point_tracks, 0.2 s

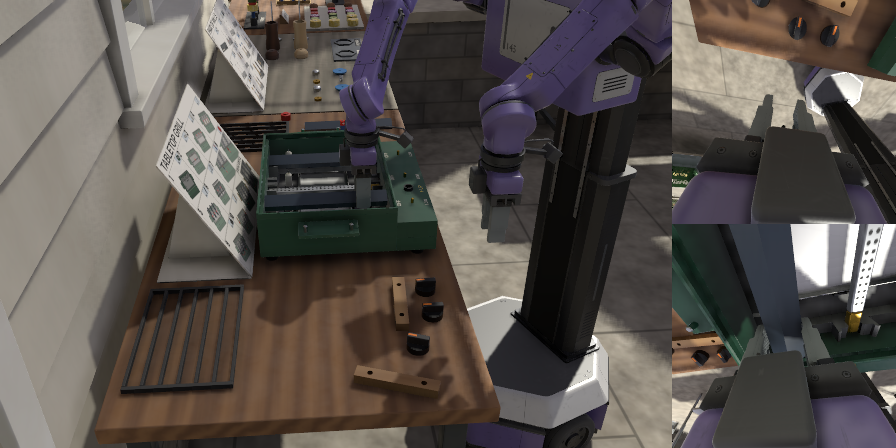R 55 -61 1403, 3 85 53, -5 -53 85, 48. L 267 8 1131, 2 84 54, -5 -53 84, 32. Base. Camera 814, -2 -84 -53
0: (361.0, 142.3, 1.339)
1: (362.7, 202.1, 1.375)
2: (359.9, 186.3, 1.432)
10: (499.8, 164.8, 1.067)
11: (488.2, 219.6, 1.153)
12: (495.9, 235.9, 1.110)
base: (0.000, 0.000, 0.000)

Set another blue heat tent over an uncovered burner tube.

0: (361.1, 150.1, 1.349)
1: (362.3, 208.1, 1.389)
2: (360.0, 194.4, 1.437)
10: (499.9, 164.8, 1.067)
11: (488.3, 219.6, 1.153)
12: (495.9, 235.9, 1.110)
